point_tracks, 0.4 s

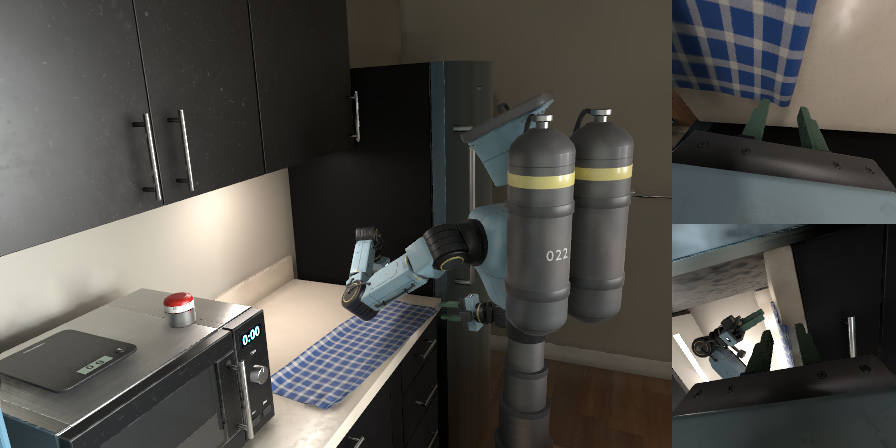R 363 290 1773, -77 5 63, 19 97 15, 32. L 152 224 1876, 22 87 44, -78 -11 62, 40. Camera 1678, -7 -96 -26
0: (476.8, 311.6, 1.697)
1: (441.9, 302.2, 1.769)
2: (444.3, 316.9, 1.777)
10: (371.5, 257.7, 1.823)
11: (371.0, 284.7, 1.894)
12: (385.0, 287.9, 1.857)

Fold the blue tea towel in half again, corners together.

0: (470.0, 312.2, 1.705)
1: (435.9, 302.4, 1.777)
2: (437.9, 316.1, 1.785)
10: (373.7, 263.6, 1.840)
11: (373.4, 290.3, 1.910)
12: (386.6, 293.2, 1.876)
